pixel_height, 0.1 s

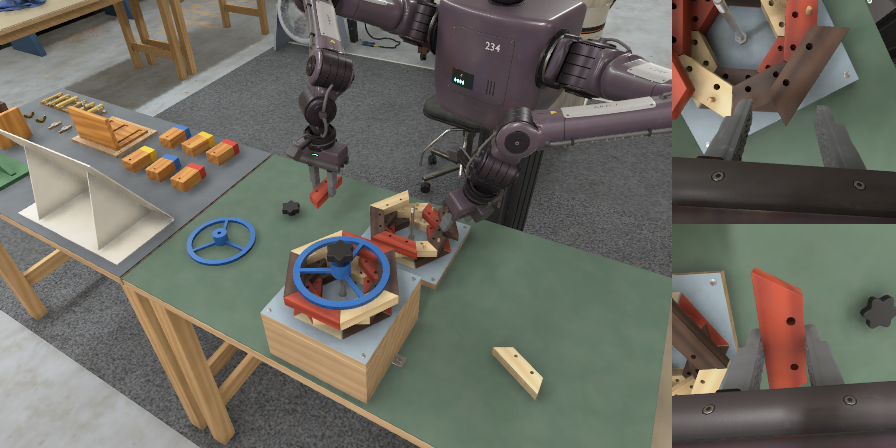R -64 671 902, 0 100 0, -87 0 50, 32. L 226 708 813, -19 91 36, 89 0 45, 52. Base. Camera 822, -4 65 76, 100 5 0

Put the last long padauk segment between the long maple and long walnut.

R341184155501471500468 L462231113500453500500 B500500500
